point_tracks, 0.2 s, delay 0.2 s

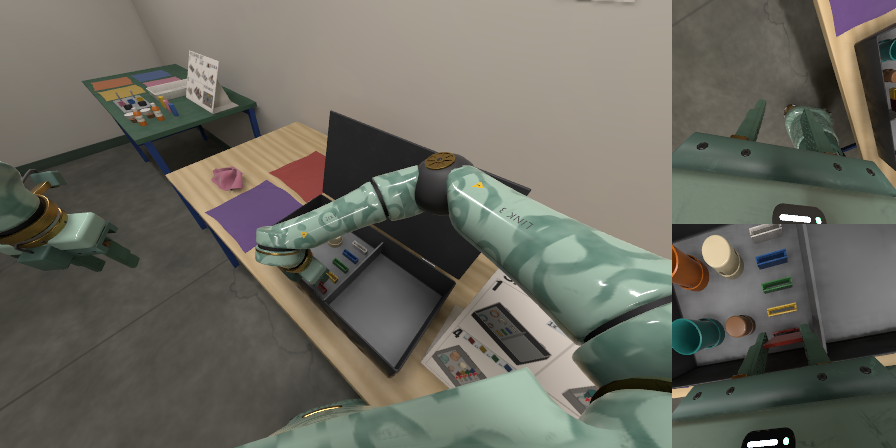R -48 124 585, 27 42 87, 73 51 -46, 45. L -406 70 409, -2 53 85, 99 -10 8, 50. Base. Head -12 48. Camera 612, 0 -67 -74
0: (297.6, 257.4, 0.481)
1: (308.2, 263.1, 0.600)
2: (325.2, 278.0, 0.570)
10: (40.7, 227.3, 0.307)
11: (132.7, 259.3, 0.412)
12: (91.7, 263.5, 0.406)
base: (0.000, 0.000, 0.000)
head: (-0.209, 0.838)

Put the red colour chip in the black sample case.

0: (297.9, 258.6, 0.484)
1: (309.0, 264.6, 0.602)
2: (324.4, 278.3, 0.575)
10: (40.6, 227.3, 0.307)
11: (132.7, 259.3, 0.412)
12: (91.7, 263.5, 0.406)
